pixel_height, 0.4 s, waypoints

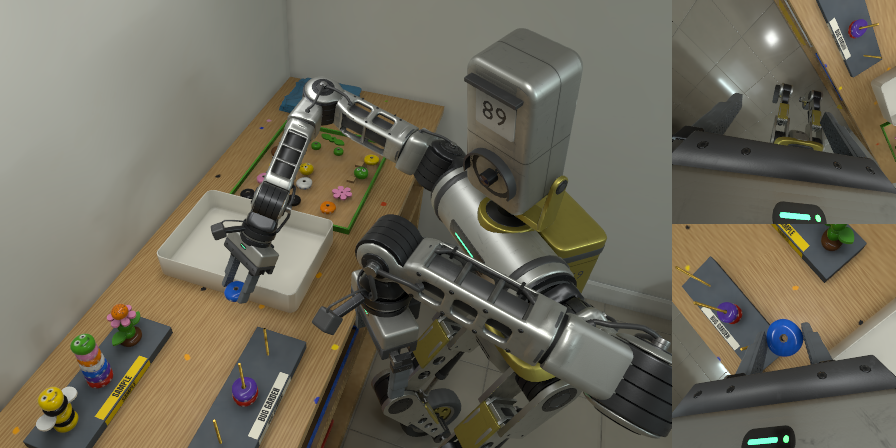R -202 899 756, -38 87 -32, -65 0 76, 48. L 63 669 448, 0 100 0, -33 0 95, 110. Base. Camera 1069, 0 69 73, 100 -1 0

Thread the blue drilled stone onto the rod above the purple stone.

R244321180499467500492 L377352399 B500500500
